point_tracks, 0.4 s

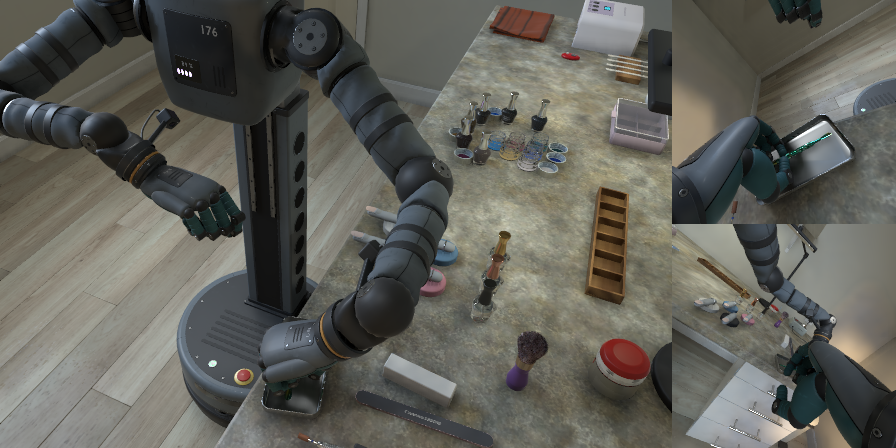R -167 23 816, 32 82 47, 84 -2 -54, 7, tips 18 32 106, 18 62 108, 7 44 74, -10 41 66, -22 39 60. L -58 203 734, -4 71 71, 99 12 -6, 0, tips 18 -38 106, 19 -52 108, 6 -45 63, -10 -43 57, -22 -42 51. Camera 639, 4 -76 -65
0: (186.2, 168.7, 0.760)
1: (216.2, 238.6, 0.824)
2: (229.3, 238.5, 0.809)
3: (0.018, 0.032, 0.106)
4: (0.018, 0.062, 0.108)
5: (0.007, 0.044, 0.074)
6: (-0.010, 0.041, 0.066)
7: (-0.022, 0.039, 0.060)
10: (290.2, 322.8, 0.650)
11: (299.3, 375.6, 0.734)
12: (284.5, 373.6, 0.735)
13: (0.018, -0.038, 0.106)
14: (0.019, -0.052, 0.108)
15: (0.006, -0.045, 0.063)
16: (-0.010, -0.043, 0.057)
17: (-0.022, -0.042, 0.051)

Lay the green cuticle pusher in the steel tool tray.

3: (0.018, 0.031, 0.106)
7: (-0.021, 0.039, 0.060)
10: (290.4, 324.5, 0.652)
11: (299.5, 377.0, 0.736)
12: (284.8, 375.0, 0.738)
13: (0.021, -0.059, 0.091)
14: (0.024, -0.033, 0.092)
15: (0.006, -0.045, 0.064)
16: (-0.010, -0.043, 0.056)
17: (-0.021, -0.042, 0.051)
